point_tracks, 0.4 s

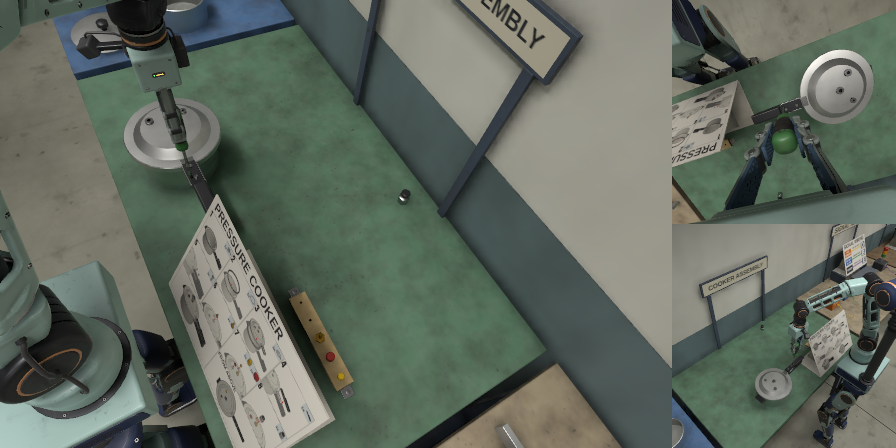R -297 -182 760, -11 50 86, -42 -81 41, 30. Base. Camera 1767, 10 -49 -86
0: (155.6, 70.1, 0.657)
1: (176.5, 133.3, 0.750)
2: (169.3, 113.8, 0.770)
base: (0.000, 0.000, 0.000)

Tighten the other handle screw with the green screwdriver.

0: (156.5, 73.7, 0.661)
1: (179.6, 133.0, 0.759)
2: (167.4, 119.5, 0.771)
